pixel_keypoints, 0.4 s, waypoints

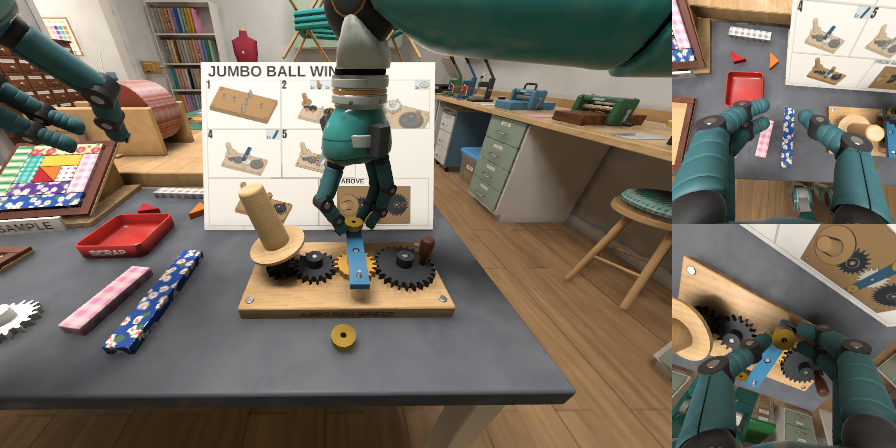R 26 -6 346, 1 84 54, 84 -29 45, 27, tips 0 -23 146, 12 22 146, -12 22 146. L -245 -94 238, -1 38 93, 100 -2 1, 31, tips 0 24 145, 12 -24 147, -12 -24 147. Base. Head 0 32. Camera 251, 0 -85 -53

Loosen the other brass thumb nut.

R520360501504489541529492463t500506500i500493501m500493501 L094122498280356499224357499t500500500i500500500m500500500 B500500500
